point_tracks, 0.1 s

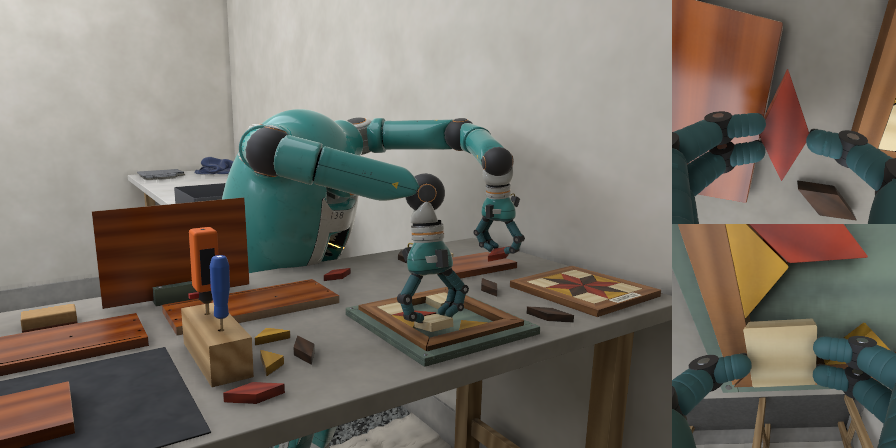R 181 176 1015, 8 99 6, 88 -10 46, 44, tips 0 -32 131, 12 29 131, -12 29 131. L 420 71 1407, 11 95 28, 59 17 -79, 29, tips 0 25 130, 12 -21 131, -12 -21 131. Base. Camera 432, -1 -98 -21
0: (428.3, 254.1, 1.008)
1: (418.9, 321.4, 1.001)
2: (446.5, 315.2, 1.030)
3: (0.000, -0.032, 0.131)
4: (0.012, 0.029, 0.131)
5: (-0.012, 0.029, 0.131)
10: (497.5, 205.6, 1.373)
11: (506.6, 252.6, 1.388)
12: (490.8, 248.6, 1.426)
13: (0.000, 0.025, 0.130)
14: (0.012, -0.021, 0.131)
15: (-0.012, -0.021, 0.131)
base: (0.000, 0.000, 0.000)

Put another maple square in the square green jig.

0: (433.2, 253.4, 0.996)
1: (422.2, 319.0, 1.005)
2: (443.1, 314.0, 1.029)
3: (0.000, -0.026, 0.128)
4: (0.012, 0.023, 0.129)
5: (-0.012, 0.024, 0.130)
10: (497.6, 205.6, 1.373)
11: (504.1, 252.0, 1.393)
12: (493.2, 249.3, 1.420)
13: (0.000, 0.012, 0.124)
14: (0.012, -0.010, 0.126)
15: (-0.012, -0.010, 0.126)
